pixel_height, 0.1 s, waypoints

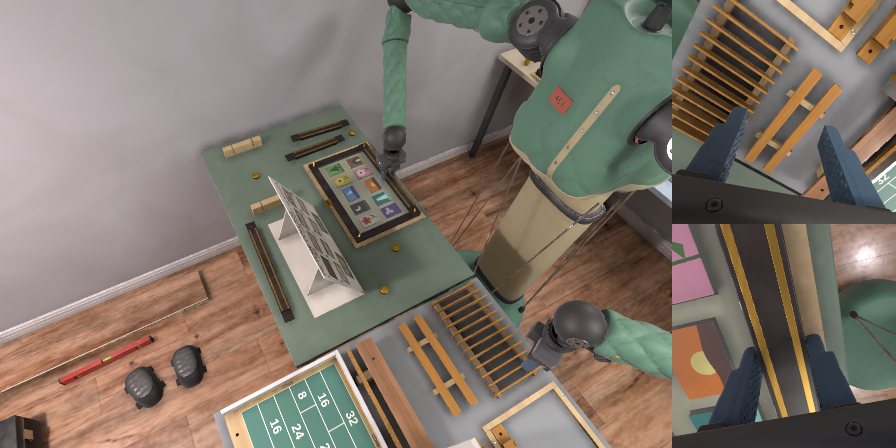R 221 1232 1070, 0 100 0, 89 0 46, 36. L 467 934 262, 0 100 0, -65 0 -76, 58. Base. Camera 1267, 0 83 56, 100 -1 0

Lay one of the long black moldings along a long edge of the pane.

R387174035501499500510 L533353333501500500500 B500500500
